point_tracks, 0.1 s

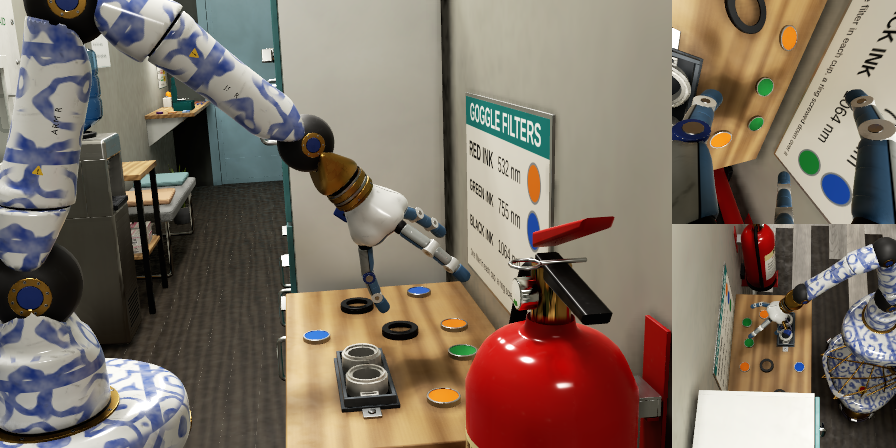R 127 63 1051, 66 67 34, 75 -63 -20, 142, tips 0 -82 147, 71 41 147, -71 41 147. Camera 461, -5 -97 -24
0: (370.1, 210.1, 1.010)
1: (381.4, 302.5, 1.068)
2: (469.9, 231.0, 1.035)
3: (0.000, -0.082, 0.147)
4: (0.071, 0.041, 0.147)
5: (-0.071, 0.041, 0.147)

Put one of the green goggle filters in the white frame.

0: (372.4, 209.3, 1.011)
1: (381.1, 302.4, 1.067)
2: (471.3, 232.9, 1.036)
3: (0.000, -0.080, 0.147)
4: (0.069, 0.040, 0.147)
5: (-0.069, 0.040, 0.147)
